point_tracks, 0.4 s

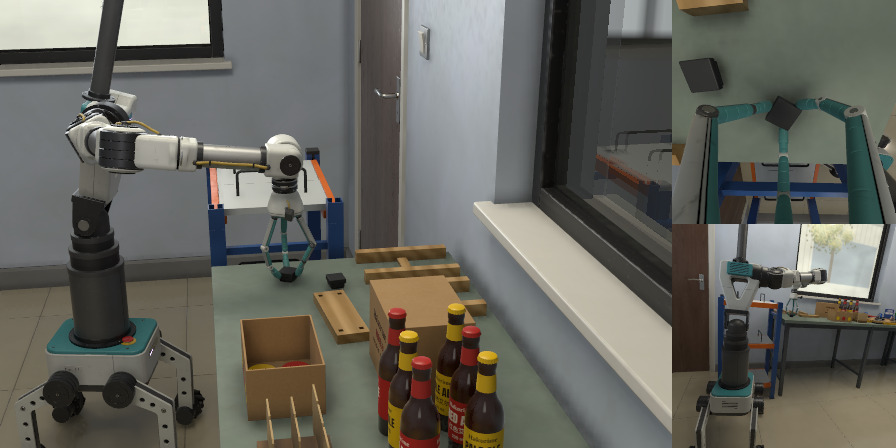R -115 112 2153, 1 94 34, -94 -11 33, 40, tips 0 -25 198, 24 13 199, -24 13 199. Base. Camera 1620, -1 -94 -34
0: (285.1, 222.7, 2.112)
1: (298.2, 271.5, 2.143)
2: (275.3, 268.4, 2.163)
3: (0.000, -0.025, 0.198)
4: (0.024, 0.013, 0.199)
5: (-0.024, 0.013, 0.199)
base: (0.000, 0.000, 0.000)

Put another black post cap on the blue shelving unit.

0: (285.5, 207.0, 2.120)
1: (299.3, 255.0, 2.150)
2: (281.9, 254.5, 2.164)
3: (0.000, -0.013, 0.194)
4: (0.001, 0.002, 0.191)
5: (-0.001, 0.003, 0.191)
